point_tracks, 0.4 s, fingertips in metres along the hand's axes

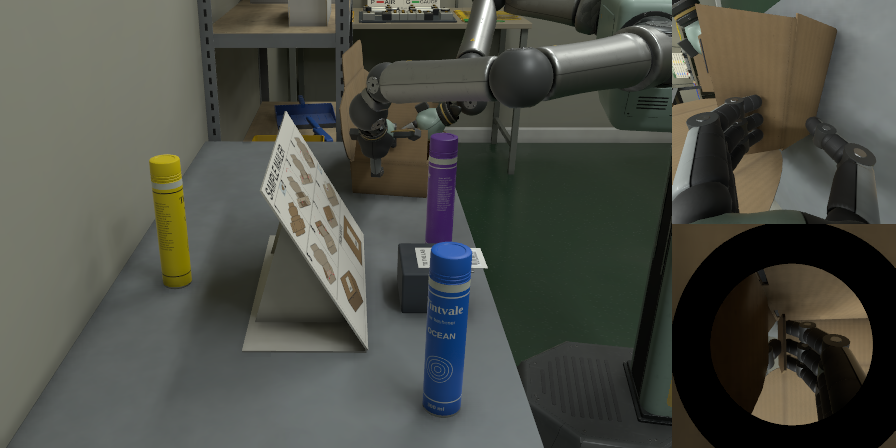R 151 -213 1901, -81 42 41, -21 44 -87, 0, tips 0 -10 145, 23 8 147, 0 5 147, -23 3 145. L 102 -154 1633, 17 29 94, -13 95 -27, 49, tips 0 35 144, 23 -33 146, 0 -32 147, -23 -32 147. Base. Camera 624, -1 -91 -40
0: (431.9, 120.6, 1.852)
1: (392.9, 140.9, 1.909)
2: (391.9, 143.5, 1.892)
3 thumb: (0.000, -0.010, 0.145)
4 index: (0.023, 0.008, 0.147)
5 middle: (0.000, 0.005, 0.147)
6 ring: (-0.023, 0.003, 0.145)
10: (374.2, 133.6, 1.520)
11: (378.5, 169.5, 1.623)
12: (381.9, 141.0, 1.642)
13 thumb: (0.000, 0.035, 0.144)
14 index: (0.023, -0.033, 0.146)
15 middle: (0.000, -0.032, 0.147)
16 ring: (-0.023, -0.032, 0.147)
base: (0.000, 0.000, 0.000)

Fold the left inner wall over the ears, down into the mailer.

0: (431.6, 124.3, 1.855)
1: (392.0, 142.7, 1.912)
2: (390.8, 145.3, 1.895)
3 thumb: (0.000, 0.002, 0.140)
4 index: (0.023, 0.004, 0.146)
5 middle: (0.000, -0.003, 0.143)
6 ring: (-0.023, -0.008, 0.139)
10: (374.4, 133.0, 1.528)
11: (378.8, 168.8, 1.632)
12: (382.2, 139.8, 1.650)
13 thumb: (0.000, 0.035, 0.145)
